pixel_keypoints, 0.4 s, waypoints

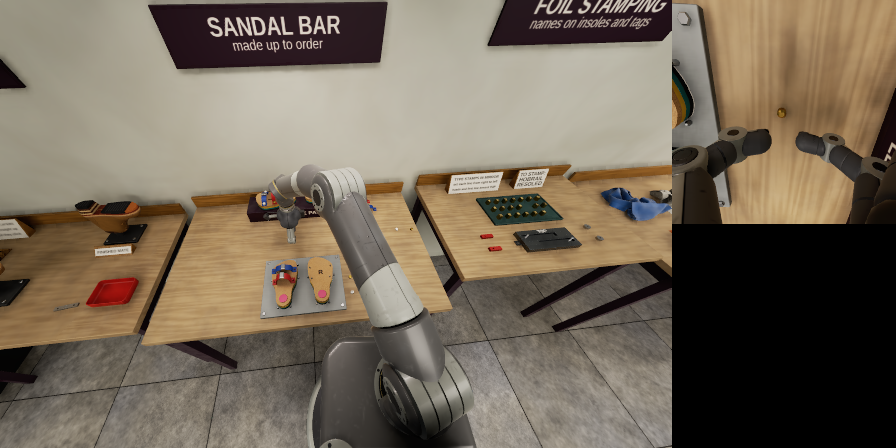R -196 49 1036, 0 65 76, -10 -76 65, 24, tips 0 -25 158, 30 125 157, 0 22 160, -30 125 156. Base. Camera 1701, 0 -65 -76

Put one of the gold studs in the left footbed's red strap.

R454500540t500500500i500500500m500500500r500500500 B500500500
